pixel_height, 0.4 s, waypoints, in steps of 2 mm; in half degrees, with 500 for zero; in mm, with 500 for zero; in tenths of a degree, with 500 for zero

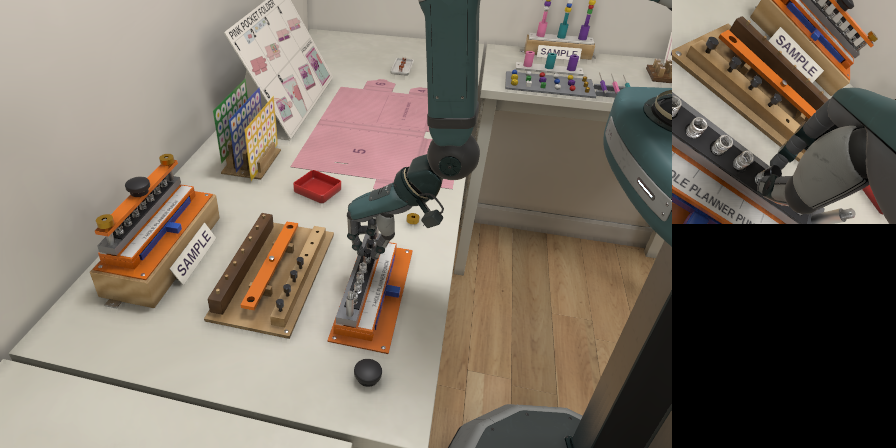R 55 613 733, -3 100 1, -95 -3 30, 3, tips 16 33 124, 16 57 126, 7 45 63. Base. Camera 1486, 0 60 80, 100 0 0

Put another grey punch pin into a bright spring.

R366249437500500500520t499486500i500516500m500498504 B500500500
